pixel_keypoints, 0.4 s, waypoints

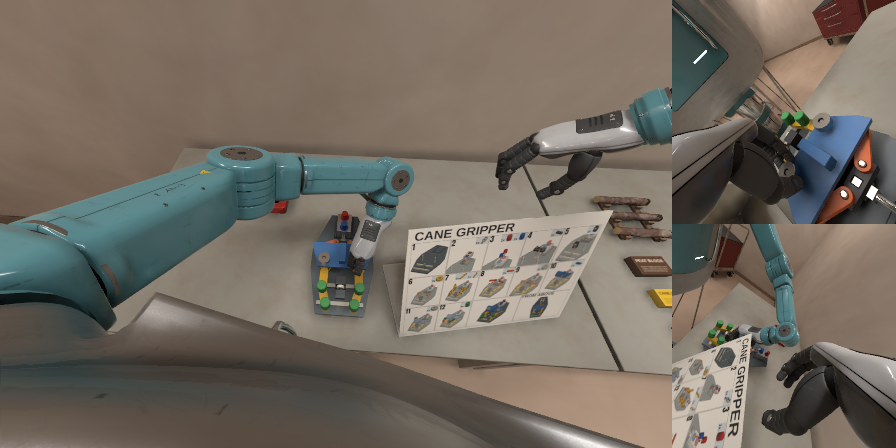R 317 -64 412, 0 53 85, -89 -38 24, 44, tips 15 17 124, 24 76 125, 7 76 125. L 58 87 606, -1 54 84, 36 -78 51, 20, tips 18 -29 124, 24 -63 125, 6 -65 125. Base. Head 16 57. Camera 1425, 0 -54 -84

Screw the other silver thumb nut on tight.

R748348500706451501668434498t500500500i500500500m500501500 L528515499525546492521557506t490478492i499510497m500510496 B500500500
